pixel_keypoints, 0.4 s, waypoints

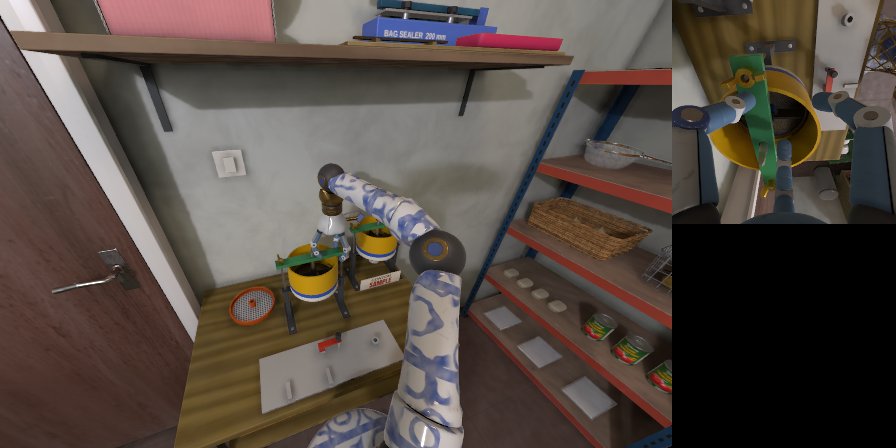R -10 90 736, 1 85 53, -25 51 -82, 66, tips 0 -41 146, 35 20 147, -35 20 147. Base. Camera 1622, 0 -85 -53

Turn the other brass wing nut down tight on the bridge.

R503488527506521529499547520t500500500i500500500m500500500 B500500500
